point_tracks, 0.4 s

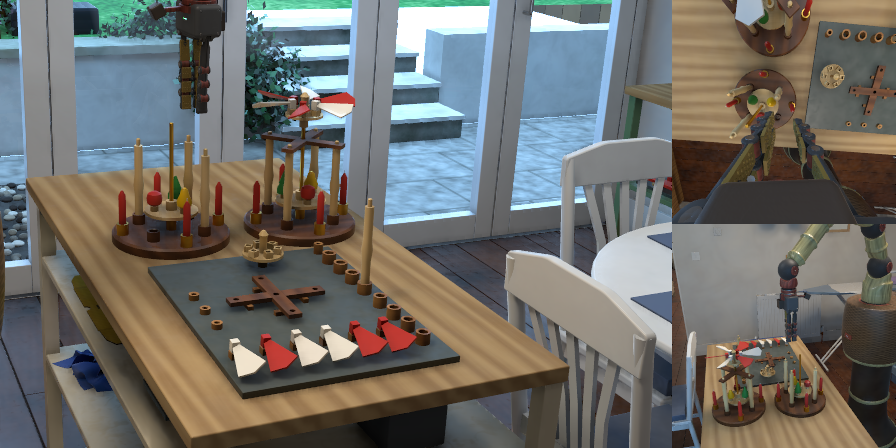R -256 -228 1996, -6 94 34, 53 32 -79, 28. Base. Camera 1561, 5 -94 -33
0: (197.1, 33.7, 1.955)
1: (190.3, 96.0, 2.015)
2: (201.6, 101.9, 1.977)
base: (0.000, 0.000, 0.000)

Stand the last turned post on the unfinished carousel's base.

0: (252.5, 42.7, 1.894)
1: (245.8, 106.6, 1.955)
2: (255.4, 113.1, 1.914)
